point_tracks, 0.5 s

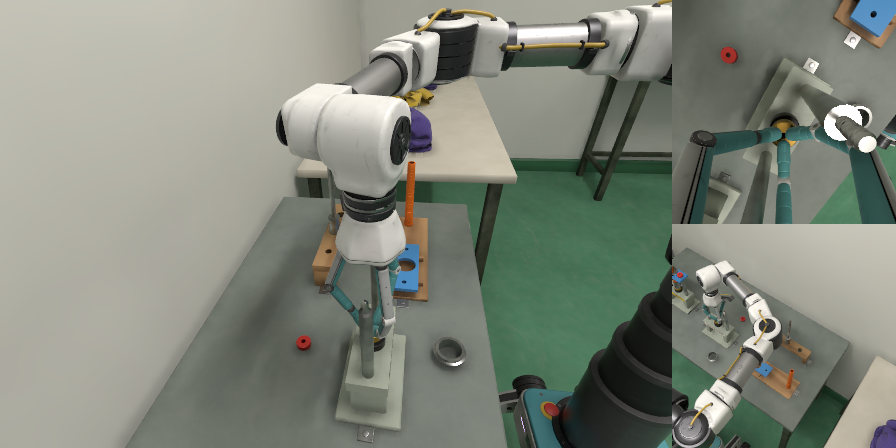R 53 149 522, 7 82 57, 98 6 -21, 6, tips 0 -10 198, 8 4 197, -8 4 198. Base. Camera 560, -7 -82 -57
0: (369.8, 262.1, 0.454)
1: (362.5, 322.2, 0.525)
2: (379.6, 324.3, 0.519)
3: (0.000, -0.010, 0.198)
4: (0.008, 0.004, 0.197)
5: (-0.008, 0.004, 0.198)
base: (0.000, 0.000, 0.000)

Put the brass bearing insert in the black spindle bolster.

0: (369.7, 274.1, 0.467)
1: (362.2, 330.8, 0.539)
2: (380.4, 333.1, 0.533)
3: (0.000, 0.004, 0.193)
4: (-0.010, -0.007, 0.189)
5: (0.012, -0.007, 0.189)
